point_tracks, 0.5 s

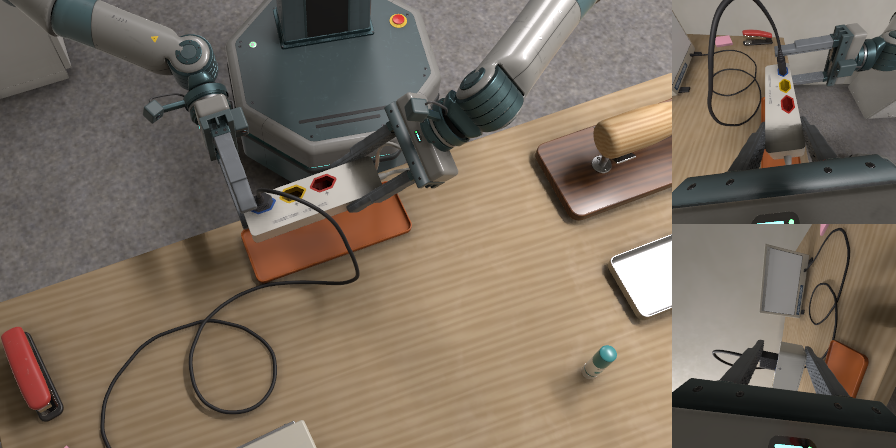R -131 -18 1204, 36 90 -24, -6 28 96, 74. L 20 -58 1226, -72 42 56, -36 -91 23, 58. Camera 2015, 0 -44 -90
0: (220.6, 139.8, 1.233)
1: (245.3, 201.0, 1.159)
2: (248.0, 219.8, 1.249)
10: (409.0, 146.8, 1.160)
11: (338.9, 161.5, 1.235)
12: (357.4, 207.7, 1.217)

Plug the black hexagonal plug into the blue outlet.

0: (221.4, 140.2, 1.237)
1: (246.7, 205.5, 1.182)
2: (248.2, 216.3, 1.233)
10: (408.8, 146.4, 1.159)
11: (339.8, 164.2, 1.233)
12: (355.8, 204.2, 1.218)
